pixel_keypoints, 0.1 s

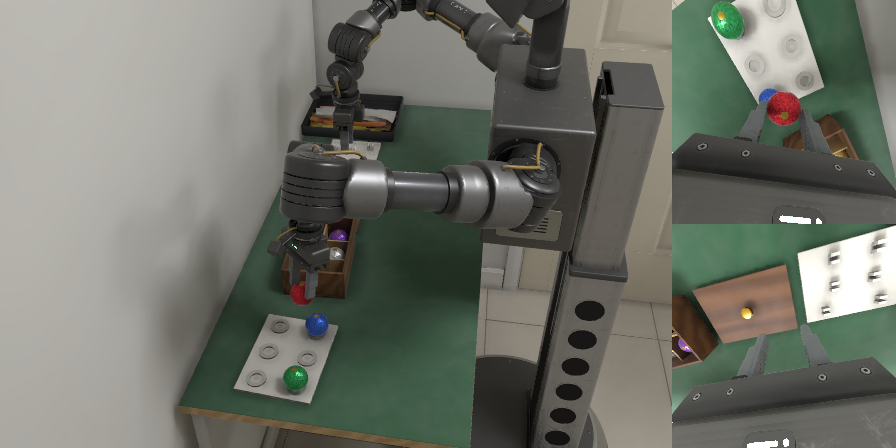R 29 -210 1859, 3 79 61, 20 -60 77, 45. L -69 126 1452, -7 84 54, -60 -47 65, 45. Base. Camera 1120, -4 -79 -61

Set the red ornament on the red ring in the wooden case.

R509319500 L468501521457562518473583522
